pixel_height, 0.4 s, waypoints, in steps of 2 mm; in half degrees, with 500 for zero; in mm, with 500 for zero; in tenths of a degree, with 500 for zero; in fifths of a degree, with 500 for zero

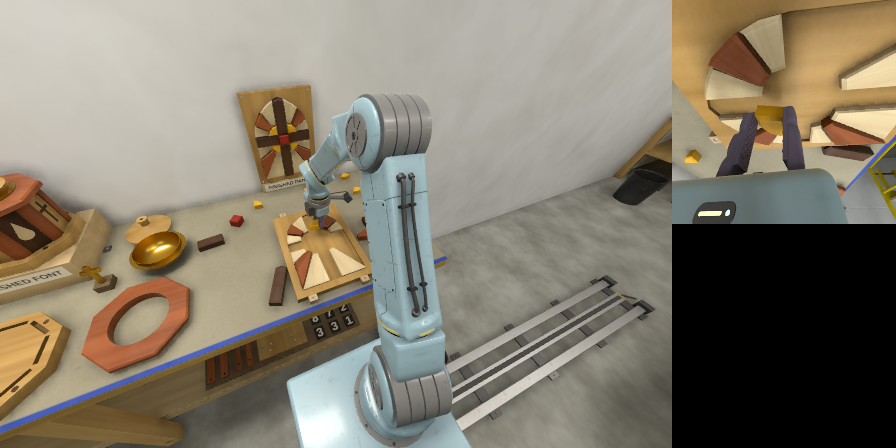R -50 541 549, 0 100 0, 50 0 -87, 31. Base. Head -22 45. Camera 1456, 0 71 71, 100 0 0

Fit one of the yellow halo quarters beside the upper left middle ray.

R310226455500486500497 B500500500
